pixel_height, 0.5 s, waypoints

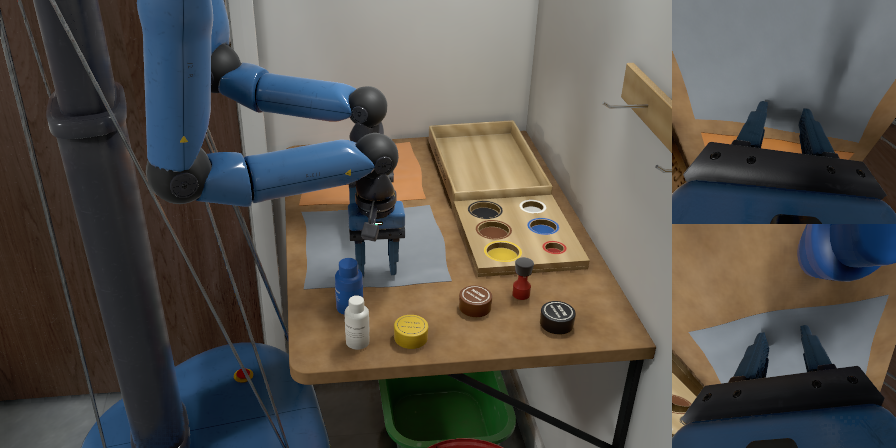R 41 841 1163, 0 100 0, -100 0 -3, 46. L 33 841 1356, 0 100 0, -100 0 -4, 46. Base. Camera 862, -2 54 84, 100 4 0

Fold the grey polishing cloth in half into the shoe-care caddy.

R376271009500499500490 L368214009500500500490 B500500500
